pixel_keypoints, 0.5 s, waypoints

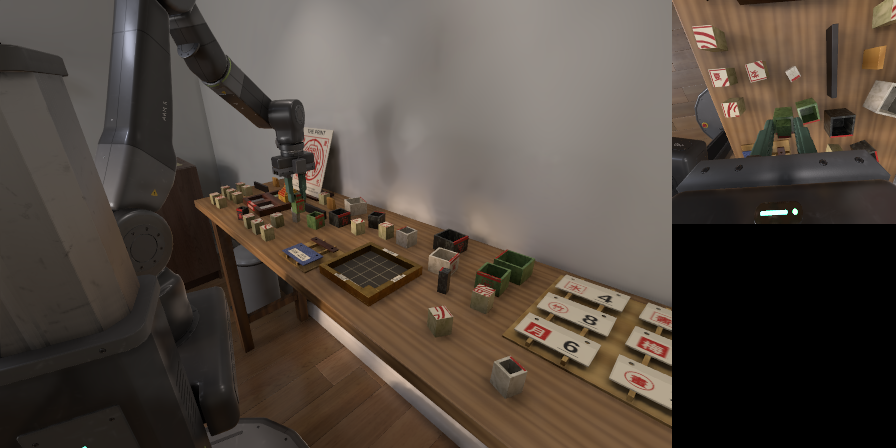R -112 -79 905, 6 91 40, 82 -27 51, 27. Base. Camera 396, -6 -91 -41

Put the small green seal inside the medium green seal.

R468388528469449532475447520 B500500500
